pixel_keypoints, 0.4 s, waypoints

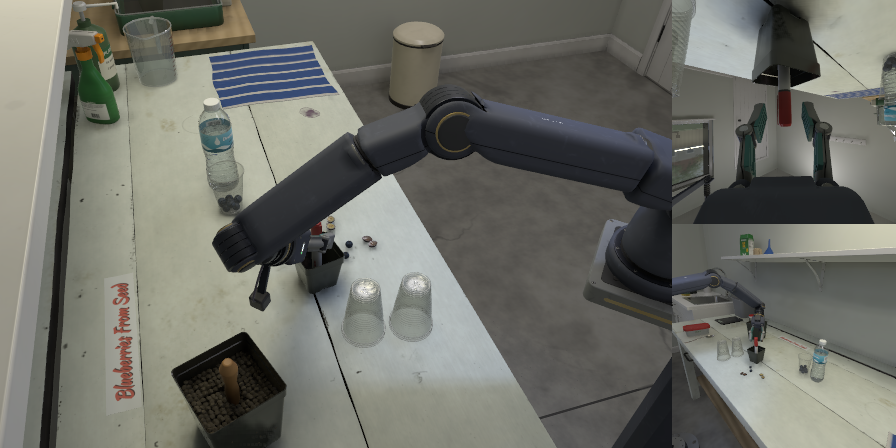R -40 18 942, 36 -5 93, -89 -30 33, 46. Camera 771, 0 -74 -67

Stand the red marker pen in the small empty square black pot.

R431478428484497437447478439
